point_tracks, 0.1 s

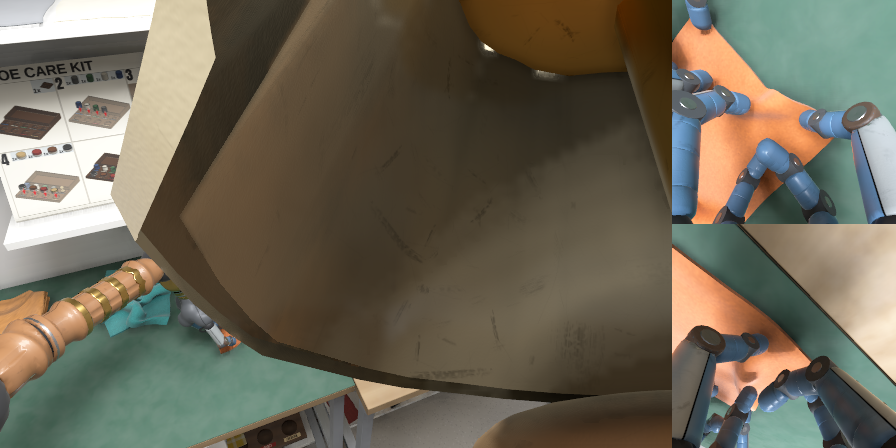R -115 218 1150, -33 80 51, 33 60 -73, 55, tips 0 -37 179, -20 0 142, 0 37 179, -62 0 179. L -273 264 1093, 32 65 69, 33 60 -73, 55, tips 0 37 179, 62 0 179, 0 -37 179, 21 0 142. Base. Camera 920, 1 -77 -64
0: (305.3, 271.7, 1.089)
1: (288.4, 294.8, 1.177)
2: (295.8, 315.6, 1.123)
3: (0.000, -0.037, 0.179)
4: (-0.020, 0.000, 0.142)
5: (0.000, 0.037, 0.179)
6: (-0.062, 0.000, 0.179)
10: (202.2, 302.2, 1.011)
11: (229.5, 338.9, 1.066)
12: (225.1, 316.0, 1.120)
13: (0.000, 0.037, 0.179)
14: (0.062, 0.000, 0.179)
15: (0.000, -0.037, 0.179)
16: (0.021, 0.000, 0.142)
base: (0.000, 0.000, 0.000)

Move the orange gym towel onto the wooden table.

0: (305.2, 272.4, 1.091)
1: (288.3, 295.4, 1.179)
2: (295.7, 316.3, 1.124)
5: (0.000, 0.038, 0.179)
10: (202.2, 302.8, 1.012)
11: (229.4, 339.6, 1.067)
12: (225.1, 316.6, 1.121)
15: (0.000, -0.038, 0.179)
16: (0.020, 0.000, 0.142)
